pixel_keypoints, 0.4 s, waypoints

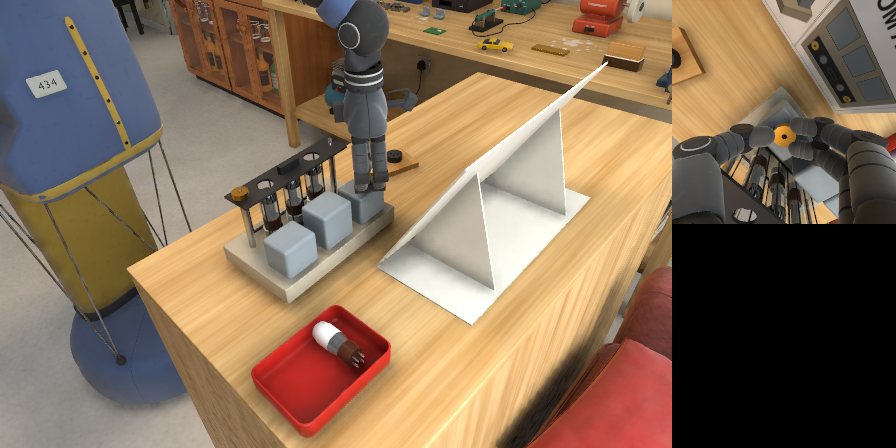R 55 -79 851, 7 77 64, 8 63 -77, 16, tips 0 -22 158, 15 16 160, -15 16 160. Camera 593, -7 -77 -63

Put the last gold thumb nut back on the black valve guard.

R526292453527387451529395464t500505498i500497499m500496498
